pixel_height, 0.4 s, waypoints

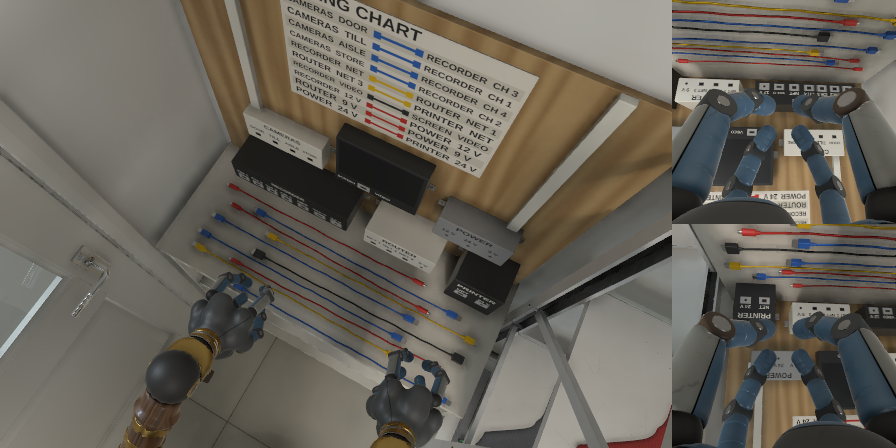R 157 1017 94, 28 72 63, -44 -49 75, 34, tips 0 -27 179, 27 0 179, 0 27 179, -27 0 179. L -171 1017 245, 29 72 63, -85 49 -17, 34, tips 0 27 179, 26 0 179, 0 -27 179, -26 0 179. Base. Camera 1264, 0 93 37, 100 0 0

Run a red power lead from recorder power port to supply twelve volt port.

R410371216500500500501t500500500i500500500m500500500r500500500 L253299215500500500501t500499500i500500500m500500500r500500500
